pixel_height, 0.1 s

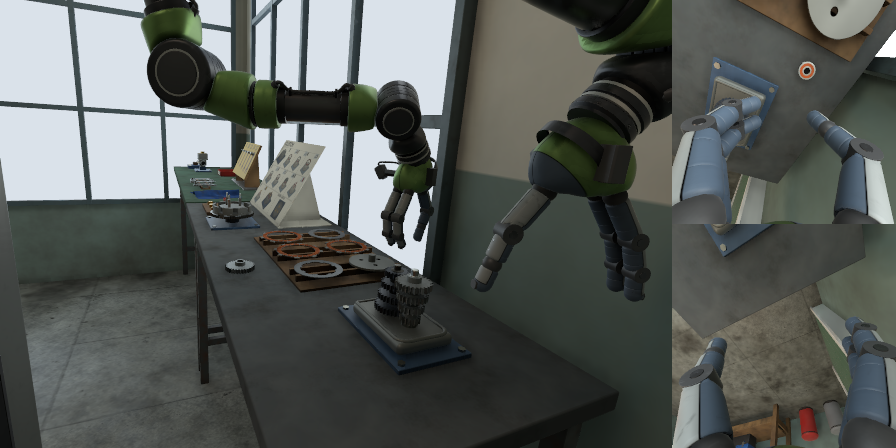R 227 130 354, 0 100 0, 100 0 7, 126, tips 0 -75 146, 12 74 147, -12 74 147. L 147 187 698, -1 100 0, 72 1 69, 50, tips 0 34 145, 12 -33 146, -12 -33 146. Base. Camera 319, 1 24 97, 100 -6 0

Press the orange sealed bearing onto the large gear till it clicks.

R556278188 L402254082500501499501t500500500i500500500m500500500 B500500500
